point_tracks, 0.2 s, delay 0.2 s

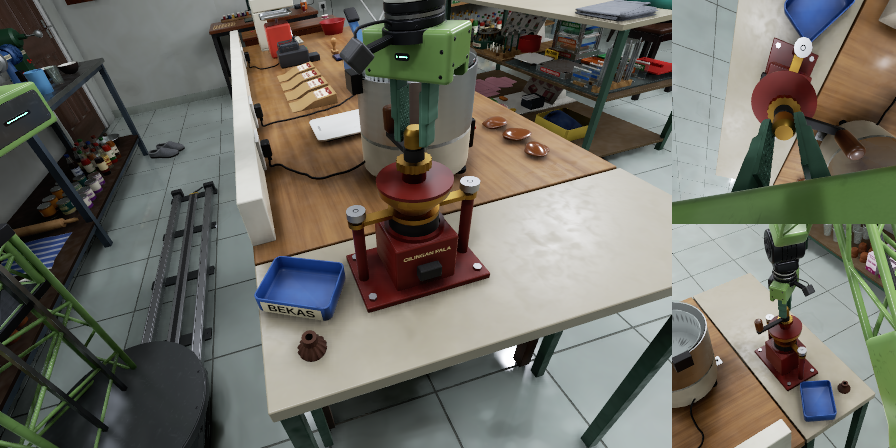R 104 -108 469, 14 77 62, -74 -34 59, 26. Base. Camera 461, -13 -77 -62
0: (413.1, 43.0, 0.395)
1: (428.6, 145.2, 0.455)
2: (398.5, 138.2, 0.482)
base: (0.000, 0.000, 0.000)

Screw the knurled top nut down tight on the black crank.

0: (413.3, 43.0, 0.395)
1: (418.2, 147.8, 0.454)
2: (408.4, 135.8, 0.484)
